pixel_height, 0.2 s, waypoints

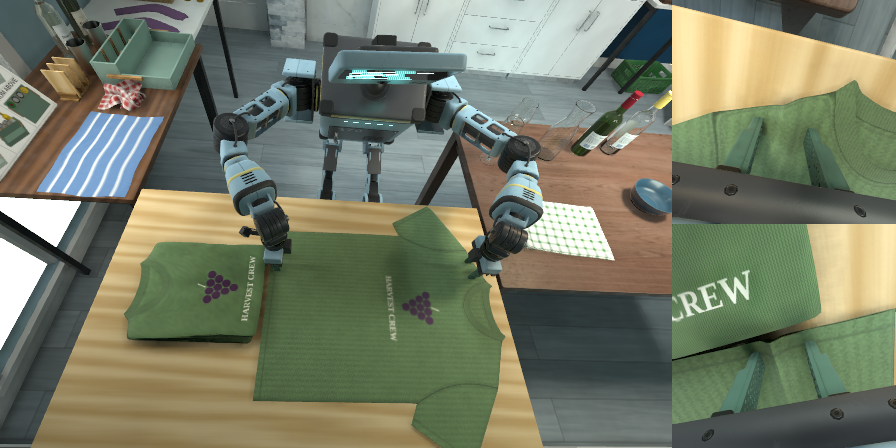R -104 875 396, 1 100 -1, 2 1 100, 44. L 512 876 390, -2 100 0, -3 0 -100, 44. Base. Camera 890, 7 85 52, 100 -9 0

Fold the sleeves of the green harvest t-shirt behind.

R277259013500499500494 L469268011500500500494
